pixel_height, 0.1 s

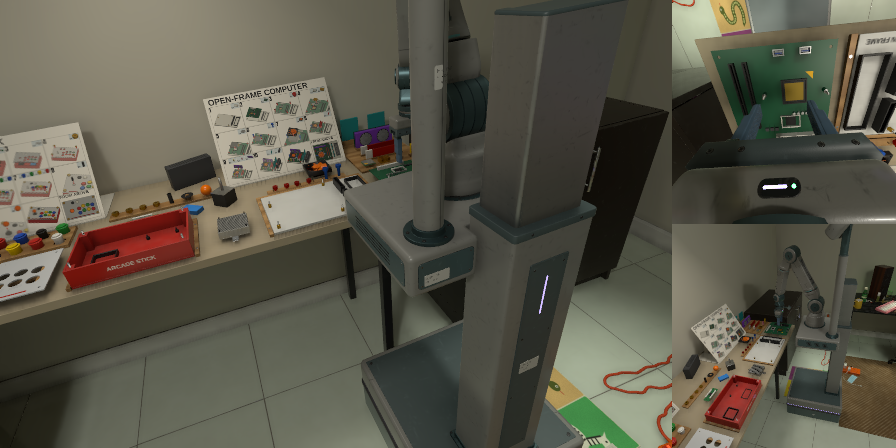R 171 451 1073, 0 100 0, -94 0 -33, 65. Base. Camera 544, -6 52 85, 99 11 0

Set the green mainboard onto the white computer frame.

R407162070500500501500 B500500500
